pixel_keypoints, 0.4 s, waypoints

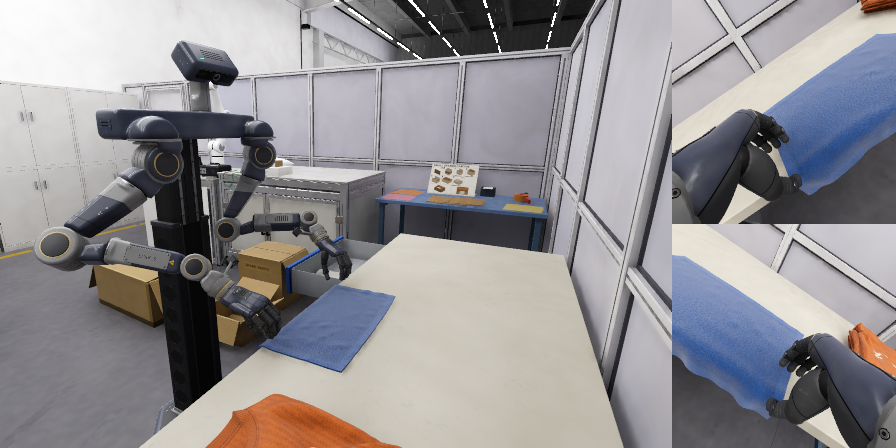R -184 274 936, 28 91 32, 92 -15 -37, 48, tips 15 16 125, 21 78 125, 4 78 125, -12 78 122, -27 80 109. L -4 187 1275, 8 100 -3, -80 8 60, 48, tips 15 -16 124, 21 -78 125, 4 -78 125, -13 -78 122, -28 -80 109. Base. Camera 1346, 1 -97 -25

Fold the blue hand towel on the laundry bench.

R411583452412644457437646451t500500500i500500500m500500500r500500500l500500500 L503508502496557509514560507t500500500i500500500m500499500r500501500l500500500 B500500500
